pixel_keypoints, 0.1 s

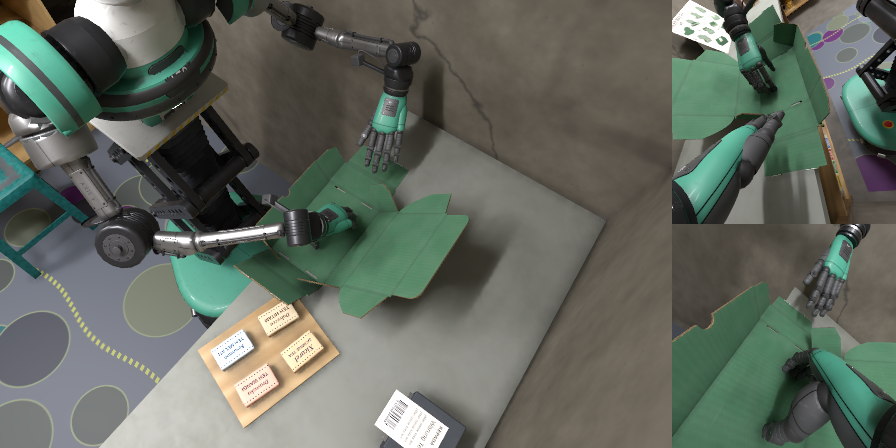R -18 20 1056, 0 47 88, 65 -67 35, 78, tips 15 0 124, 21 93 126, 4 94 125, -12 94 122, -28 95 107. L 117 -229 1124, 6 29 95, 29 -92 27, 28, tips 55 -104 74, 27 -142 98, 5 -153 102, -18 -145 97, -39 -120 88. Base. Camera 1755, 1 -48 -88

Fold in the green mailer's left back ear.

R491480512478537510505495512t496500501i500500500m499505501r500500500l500500500 L535310521536333520531360521t500500500i500500499m500500500l500498497 B500500500
